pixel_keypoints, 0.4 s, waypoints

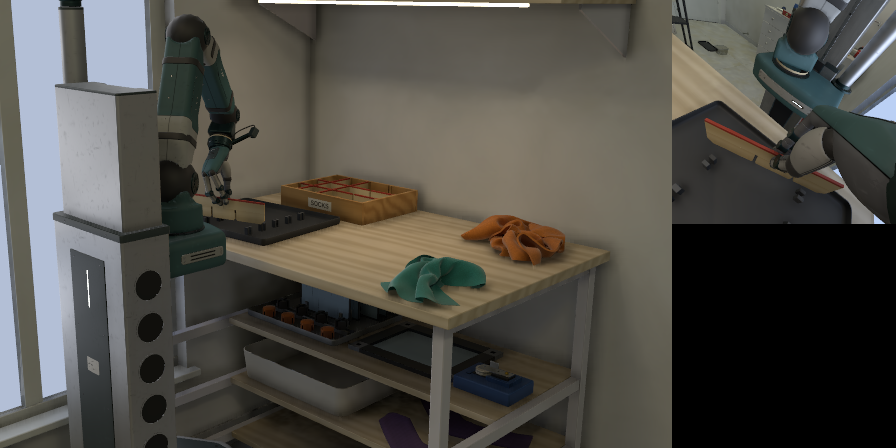R -286 -63 2257, 26 95 16, -51 28 -81, 0, tips 15 37 125, 21 51 126, 4 53 124. Base. Camera 587, 1 -97 -25

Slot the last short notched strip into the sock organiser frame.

R374366495389434493386435496t502508498i500498499m500499500 B500500500
